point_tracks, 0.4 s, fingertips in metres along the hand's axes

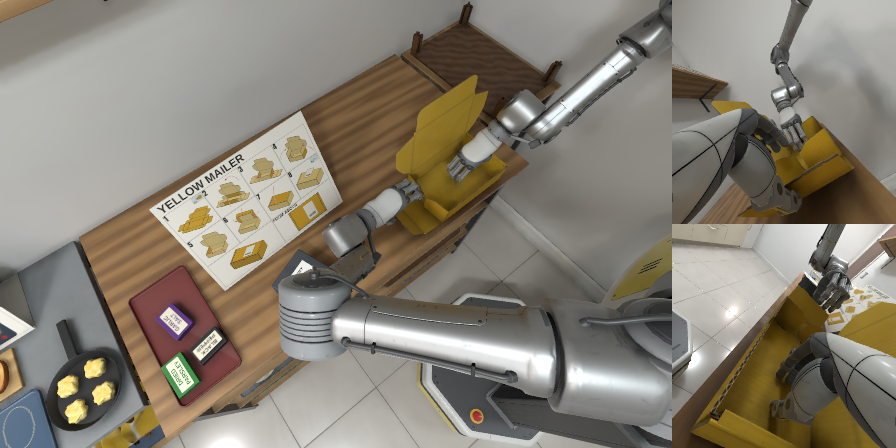R 389 -153 1045, -3 36 93, -84 50 -22, 32, tips 15 26 135, 25 74 136, 6 75 135, -12 76 132. L 192 -47 937, 52 -4 86, -57 73 38, 67, tips 12 -8 134, 25 -90 135, 7 -91 135, -11 -92 131. Base. Camera 916, -5 -43 -90
0: (480.3, 150.3, 0.933)
1: (470.0, 168.3, 1.050)
2: (457.0, 176.3, 1.039)
3 thumb: (0.015, 0.026, 0.135)
4 index: (0.025, 0.074, 0.136)
5 middle: (0.006, 0.075, 0.135)
6 ring: (-0.012, 0.076, 0.132)
10: (388.8, 205.4, 0.835)
11: (395.5, 217.3, 0.954)
12: (416.3, 193.4, 0.921)
13 thumb: (0.012, -0.008, 0.134)
14 index: (0.025, -0.090, 0.135)
15 middle: (0.007, -0.091, 0.135)
16 ring: (-0.011, -0.092, 0.131)
base: (0.000, 0.000, 0.000)

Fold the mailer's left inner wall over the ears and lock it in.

0: (478.5, 154.0, 0.945)
1: (470.5, 169.9, 1.064)
2: (455.1, 179.5, 1.052)
3 thumb: (0.015, 0.026, 0.134)
4 index: (0.027, 0.092, 0.137)
6 ring: (-0.012, 0.075, 0.131)
10: (401.8, 197.9, 0.860)
11: (415.5, 201.5, 0.970)
12: (430.7, 181.9, 0.930)
13 thumb: (0.013, -0.013, 0.134)
14 index: (0.025, -0.091, 0.135)
